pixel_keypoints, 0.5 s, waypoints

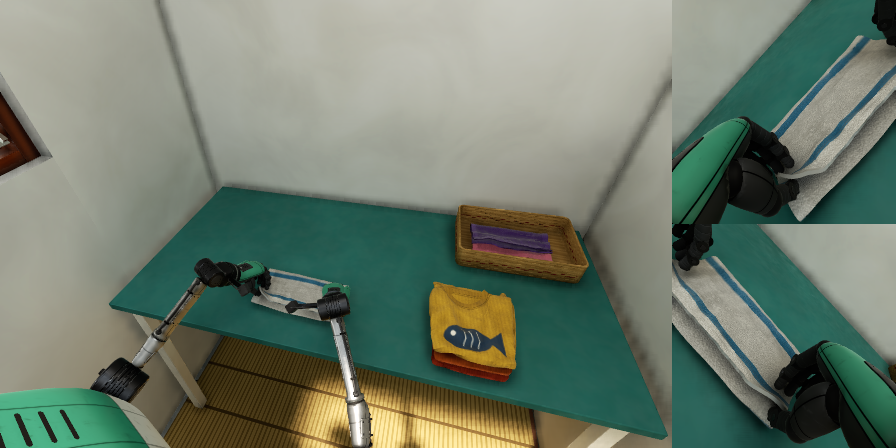R -14 251 985, 4 70 72, -1 -72 70, 20, tips 15 29 124, 21 64 125, 4 65 125, -12 65 122, -28 67 109. L -232 204 1054, 11 71 70, -58 62 -53, 14, tips 15 -32 124, 21 -61 126, 4 -61 125, -13 -62 121, -28 -63 109. Base. Camera 1651, -4 -78 -62

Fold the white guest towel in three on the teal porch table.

R492589501494641485494618499t500494500i500506500m500506500r500506500l500506500 L415558499418605487429590499t500508500i500492500m500492500r500492500l500492500
